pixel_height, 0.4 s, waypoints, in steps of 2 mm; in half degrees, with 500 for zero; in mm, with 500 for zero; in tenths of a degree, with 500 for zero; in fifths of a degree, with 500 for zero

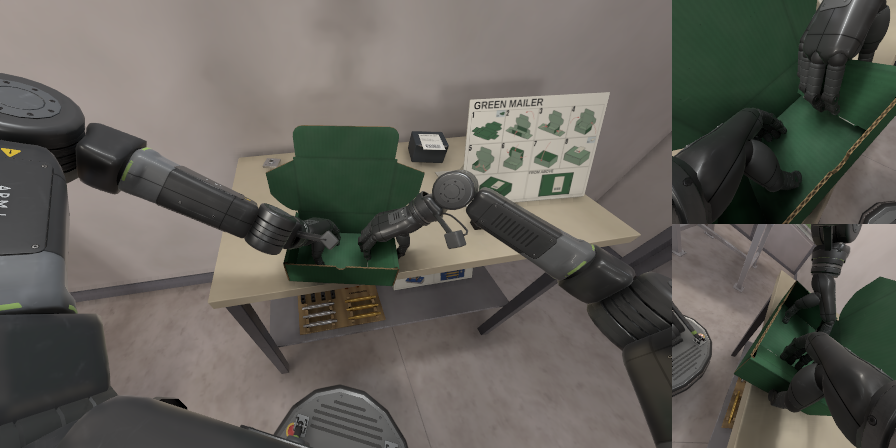R 110 466 332, -2 100 0, -100 -2 6, 52, tips 15 15 124, 21 81 125, 4 82 126, -13 79 122, -28 78 109. L -22 485 352, 20 98 -5, -39 4 -92, 64, tips 15 -7 124, 21 -87 126, 4 -86 125, -12 -88 121, -28 -90 109. Base. Head 13 45. Camera 1384, -1 73 68, 100 1 0

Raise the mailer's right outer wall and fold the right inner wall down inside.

R383256454500500492489t500506499i500495500m500497499r500497500 L327255444501500500499t499499500i500500500m500500500r500500500 B500500500
